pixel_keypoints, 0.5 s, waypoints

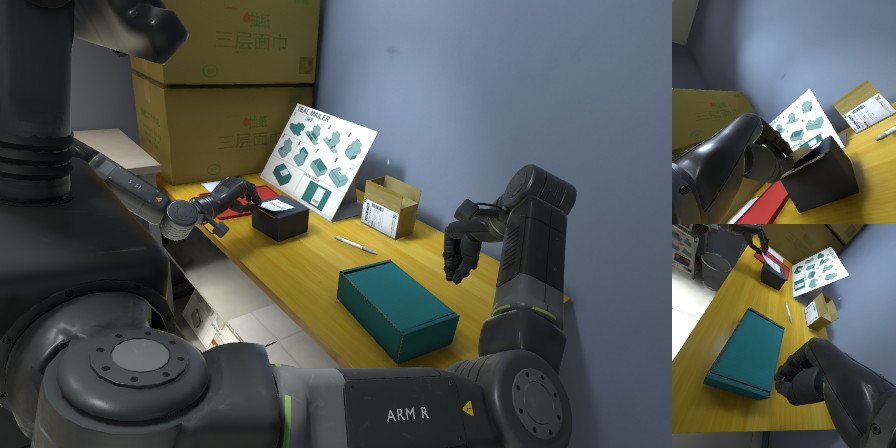R 212 91 750, -10 90 43, -34 -44 83, 0, tips 15 41 124, 21 51 126, 4 49 125, -12 51 121, -28 53 109. L -208 -55 1092, 43 23 87, -40 92 -5, 0, tips 15 -39 124, 21 -50 125, 4 -50 125, -12 -47 120, -27 -49 110. Base. Camera 549, 10 -90 -43

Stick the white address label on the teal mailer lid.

R633484500620579500614570500t501503500i500498499m500500500r500501500l500500500 L383415466414445469417435469t501488495i499507497m500503499r500501499l500500500 B500500500
